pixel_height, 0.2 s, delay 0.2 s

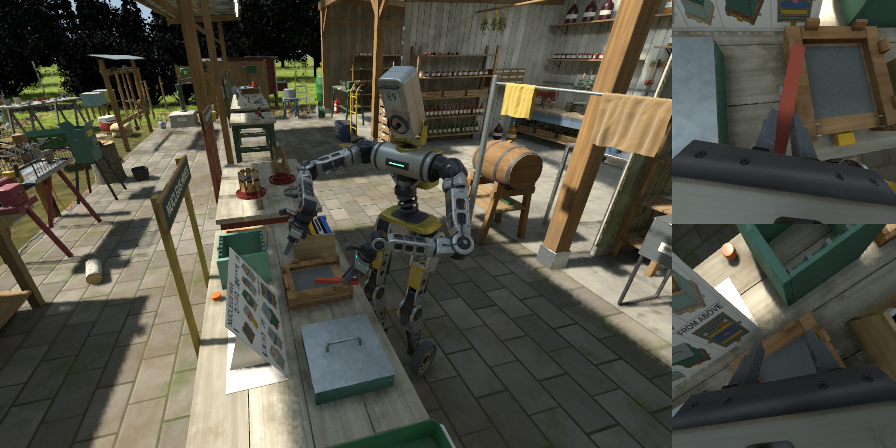R -207 712 1170, -44 90 4, 10 0 99, 58. L 25 762 1020, -57 82 3, 6 0 100, 19. Base. Camera 901, -1 46 89, 100 1 0

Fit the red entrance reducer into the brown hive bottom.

L344265170500534500481
